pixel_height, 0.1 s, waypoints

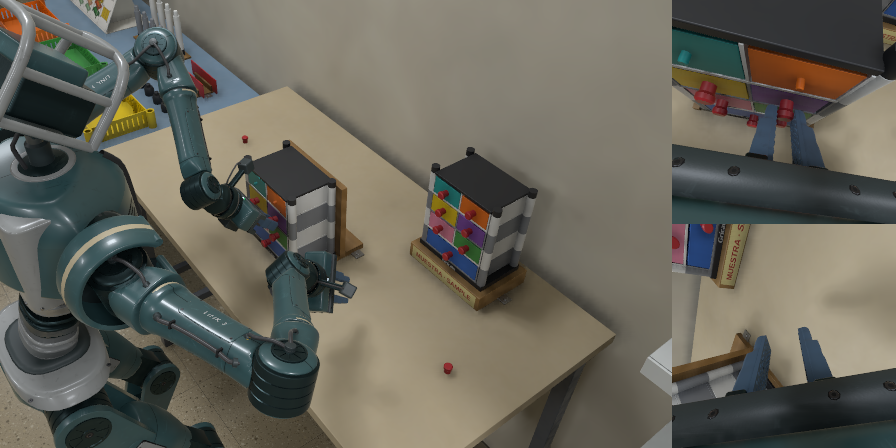R 30 986 924, 48 73 50, -6 59 -80, 31. L -129 951 1088, 55 73 41, 59 0 -80, 16. Base. Camera 1088, 1 66 75, 100 -2 0

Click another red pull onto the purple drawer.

R341289101500500499500 L270219136500500500484 B499500500
